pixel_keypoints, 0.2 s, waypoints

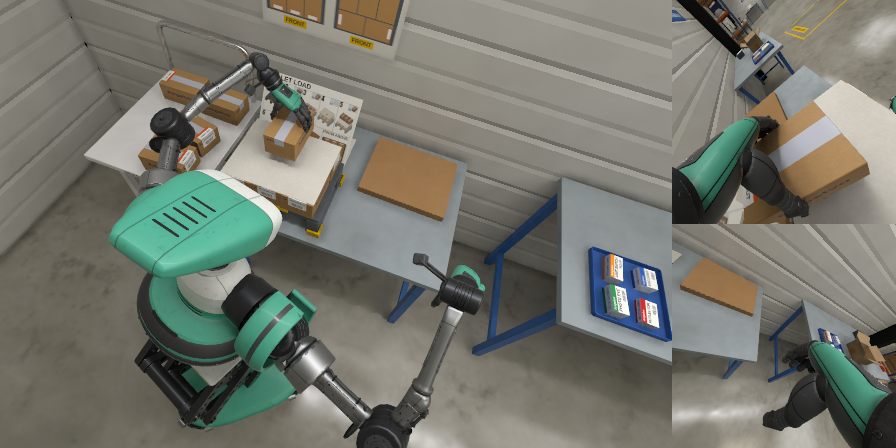R 273 164 865, -11 51 85, 70 -57 43, 80, tips 15 -1 125, 21 94 126, 4 94 125, -13 95 122, -27 96 107. L -162 -350 1218, -9 51 85, -93 -35 10, 96, tips 15 14 121, 21 -113 119, 4 -112 123, -12 -112 119, -28 -105 102. Base. Camera 1160, 11 -51 -85

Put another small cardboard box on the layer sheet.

R629569500t500500500i500500500m500500500r500500500l500500500 L452307498438341499468357499t495484502i500512504m501514503r501512503l500499500 B500500500
